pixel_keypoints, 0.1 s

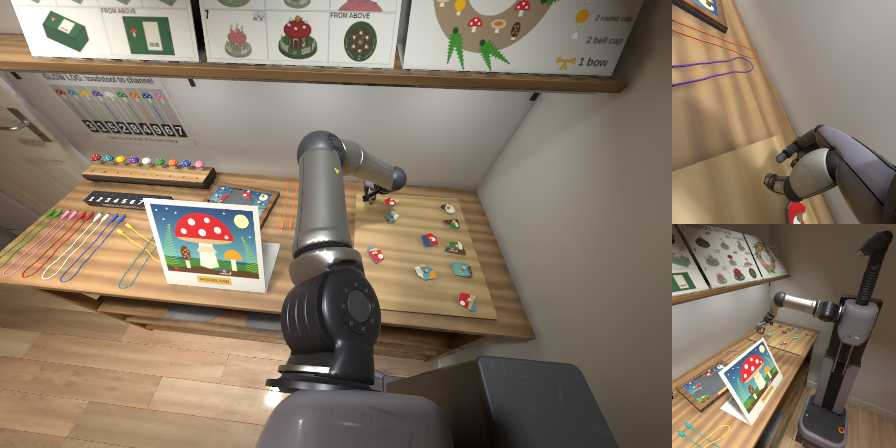R 123 -91 837, 0 61 79, -33 -75 58, 9, tips 12 24 104, 13 55 105, 5 37 62, -8 34 55. Base. Head -85 52. Camera 682, 0 -61 -79

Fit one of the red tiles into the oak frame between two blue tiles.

R536425501532464505530459497t500500500i500500500m500500500r500500500 B453501500
